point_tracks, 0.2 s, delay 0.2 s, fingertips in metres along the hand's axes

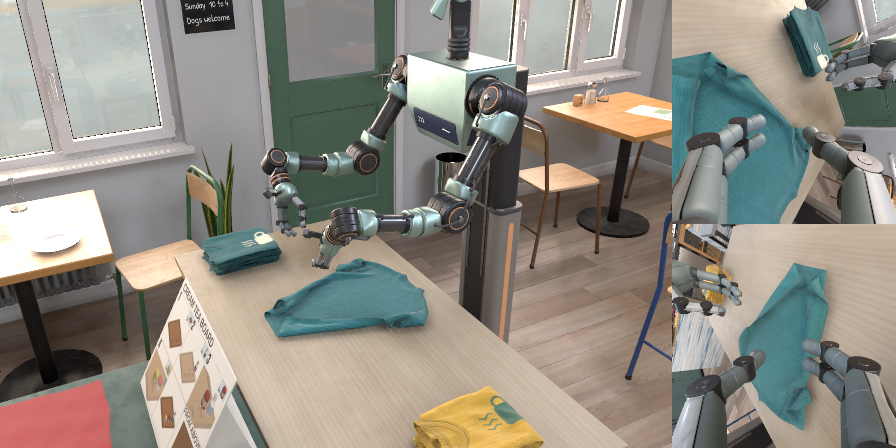R -123 11 1924, 32 90 -30, -66 44 60, 40, tips 0 -29 146, 12 28 147, -12 28 147. L -44 80 1772, -29 35 89, 15 -90 40, 40, tips 0 29 146, 12 -28 147, -12 -28 147. Base. Camera 1035, -4 -90 -43
0: (283.8, 192.4, 1.960)
1: (301.5, 222.4, 1.906)
2: (289.3, 230.9, 1.942)
3 thumb: (0.000, -0.029, 0.146)
4 index: (0.012, 0.028, 0.147)
5 middle: (-0.012, 0.028, 0.147)
10: (331.7, 237.5, 1.665)
11: (321.2, 241.6, 1.784)
12: (317.8, 261.1, 1.760)
13 thumb: (0.000, 0.029, 0.146)
14 index: (0.012, -0.028, 0.147)
15 middle: (-0.012, -0.028, 0.147)
base: (0.000, 0.000, 0.000)

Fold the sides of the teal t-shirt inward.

0: (283.8, 192.1, 1.961)
1: (301.5, 222.0, 1.906)
2: (289.3, 230.6, 1.943)
10: (331.8, 237.1, 1.666)
11: (321.3, 241.2, 1.784)
12: (317.9, 260.8, 1.760)
13 thumb: (0.000, 0.030, 0.146)
14 index: (0.012, -0.027, 0.146)
base: (-0.084, -0.070, 0.003)
